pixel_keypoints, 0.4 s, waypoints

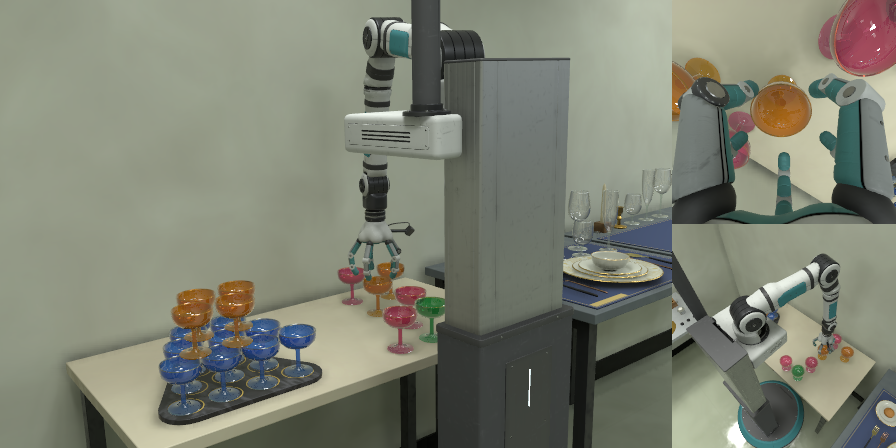R 117 135 1949, 3 98 19, -87 12 -48, 100, tips 0 -58 146, 55 -18 146, 34 47 146, -34 47 146, -55 -18 146. Base. Camera 1398, -3 -98 -20

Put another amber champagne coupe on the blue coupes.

R539510502558564503521575501t500500500i500500500m500500500r500501500l500500500 B500500500
